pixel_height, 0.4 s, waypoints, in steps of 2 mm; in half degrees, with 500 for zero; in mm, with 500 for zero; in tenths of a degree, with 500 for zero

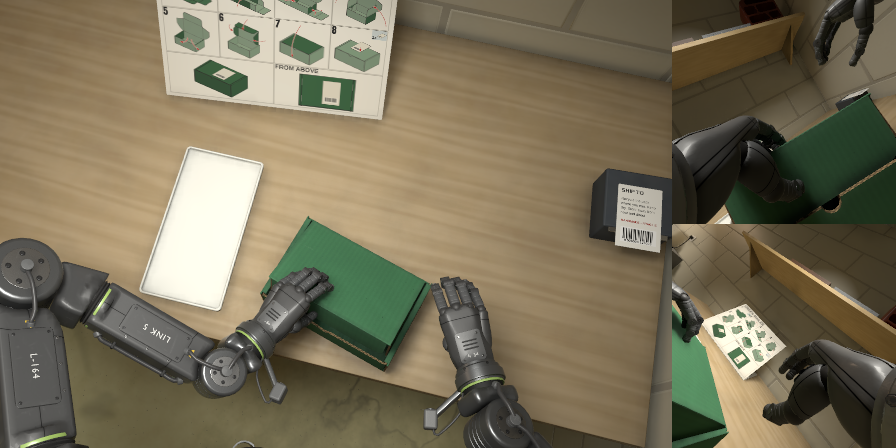R 156 1002 212, -9 78 62, -23 -62 75, 42, tips 13 12 105, 18 67 105, 3 67 106, -10 67 102, -24 69 92. L -24 1094 237, 52 78 35, -41 58 -70, 44, tips 13 -12 104, 18 -68 105, 3 -70 105, -11 -73 102, -23 -67 92. Base. Camera 2043, 0 95 32, 100 0 0

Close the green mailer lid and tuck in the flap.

R442304520500500500499t500500500i500500500m500500500r500500500l500500500 L317303472493499505485t500496499i500504500m500503500r500501500l500499500 B500500500
